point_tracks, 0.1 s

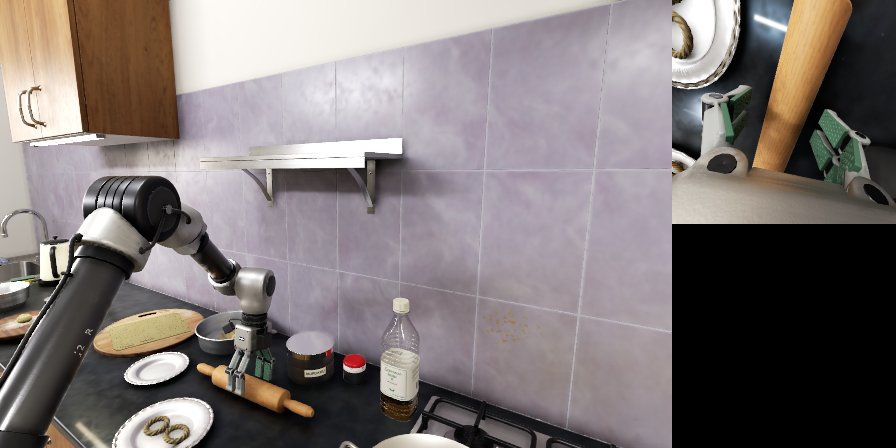R -218 398 884, -7 100 1, 50 3 86, 86. Camera 1426, -1 -99 -16
0: (252.4, 332.8, 0.882)
1: (233.3, 387.7, 0.838)
2: (263.4, 372.6, 0.929)

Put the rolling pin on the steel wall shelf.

0: (252.7, 332.5, 0.883)
1: (239.8, 384.3, 0.856)
2: (258.4, 374.9, 0.913)
